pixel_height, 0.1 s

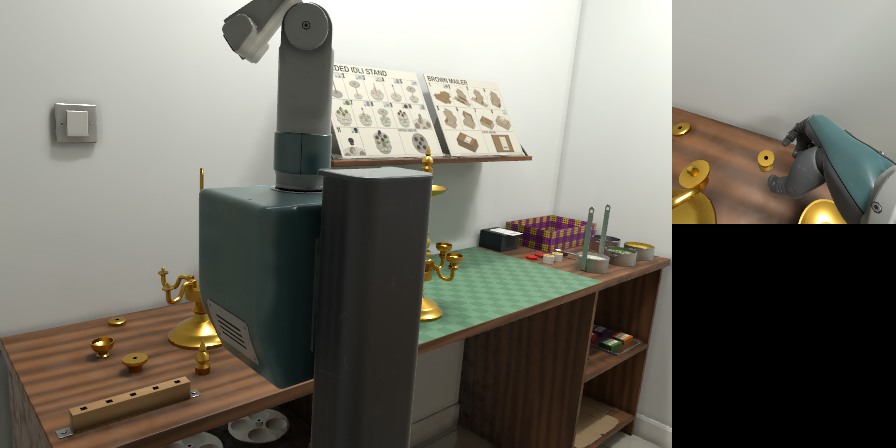R -274 440 1384, -38 88 -28, -61 0 80, 32, tips 15 14 125, 15 79 125, 6 44 74, -10 40 66, -22 39 59. Base. Camera 534, 1 21 98, 100 -5 0

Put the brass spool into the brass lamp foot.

R220279071497497503498t501500500i500499500m500499500r500500500l500500500 B500500500
